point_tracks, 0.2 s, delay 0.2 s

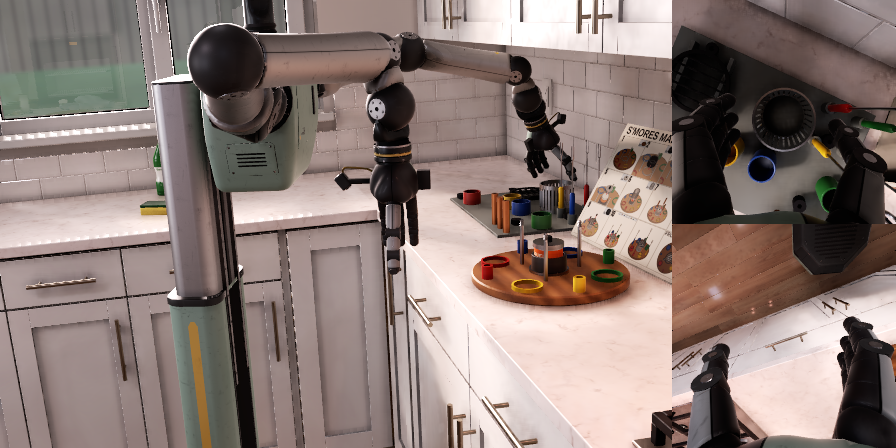R 100 42 1305, 6 96 25, 15 -26 95, 126, tips 0 -75 145, 23 74 147, 0 74 147, -23 74 147. L 593 -142 2168, 43 79 43, 47 21 -86, 107, tips 0 63 145, 23 -62 147, 0 -62 147, -23 -61 147. Base. Camera 573, -7 -96 -26
0: (393.0, 176.6, 1.274)
1: (392.8, 262.6, 1.235)
2: (399.5, 236.4, 1.374)
3: (0.000, -0.075, 0.145)
4: (0.023, 0.074, 0.147)
5: (0.000, 0.074, 0.147)
6: (-0.023, 0.074, 0.147)
10: (540.0, 133.4, 2.116)
11: (571.3, 174.3, 2.114)
12: (538.3, 167.1, 2.223)
13: (0.000, 0.063, 0.145)
14: (0.023, -0.062, 0.147)
15: (0.000, -0.062, 0.147)
16: (-0.023, -0.061, 0.147)
base: (0.000, 0.000, 0.000)

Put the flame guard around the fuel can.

0: (393.0, 176.6, 1.274)
1: (392.8, 262.7, 1.235)
2: (399.6, 236.4, 1.374)
10: (540.3, 143.0, 2.122)
11: (571.6, 183.9, 2.120)
12: (538.5, 176.1, 2.229)
13: (0.000, 0.064, 0.145)
14: (0.023, -0.061, 0.147)
